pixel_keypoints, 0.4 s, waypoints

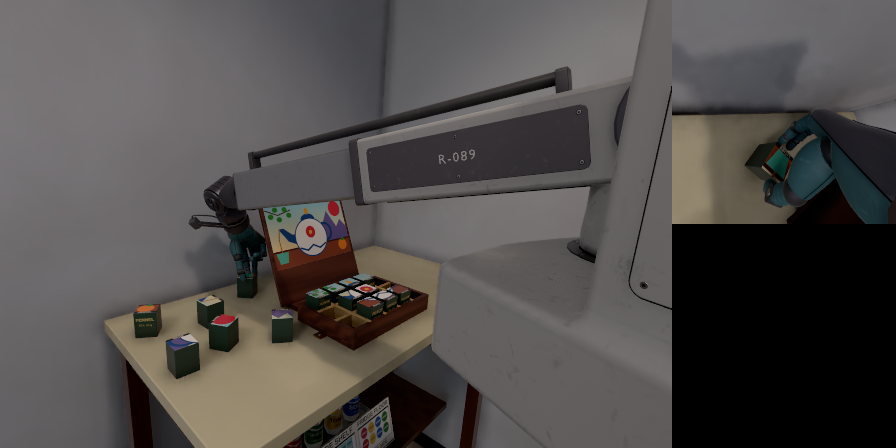R -229 129 954, 16 99 2, 7 -3 100, 53, tips 15 12 122, 24 80 123, 6 80 123, -9 32 78, -18 32 70. Base. Camera 390, 4 -97 -22

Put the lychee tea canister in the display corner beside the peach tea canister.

R404510503408581509415575496t500505500i500492500m500492500r500500500l500500501 B500500500
